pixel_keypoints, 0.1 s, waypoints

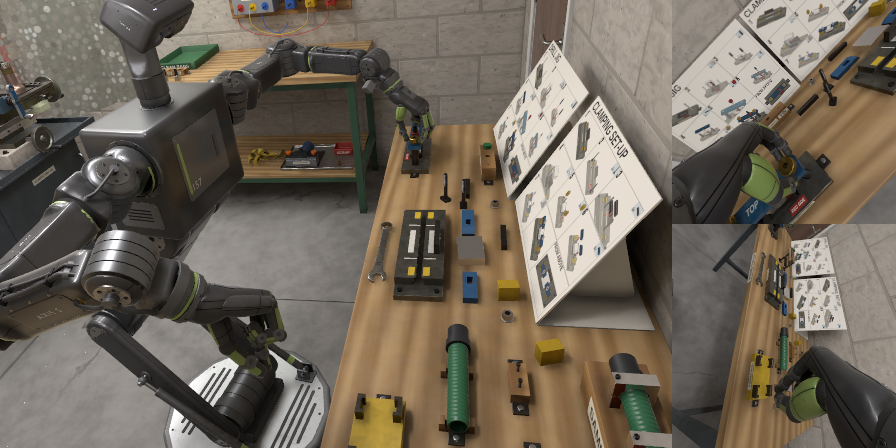R -91 178 670, 37 90 23, 69 -43 59, 0, tips 14 37 123, 19 48 125, 6 44 68, -10 41 60, -22 40 55. L 213 -237 1432, 11 83 54, -91 -14 39, 26, tips 16 -27 124, 24 -68 125, 6 -68 125, -10 -41 57, -22 -41 52. Base. Camera 703, -12 -83 -54

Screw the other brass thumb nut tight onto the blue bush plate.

R390584500t501502499i500503500m500500500r500500500l501500501 L575306500569371495583369505t500499500i500501500m500500500r500499500l500500500 B500500501
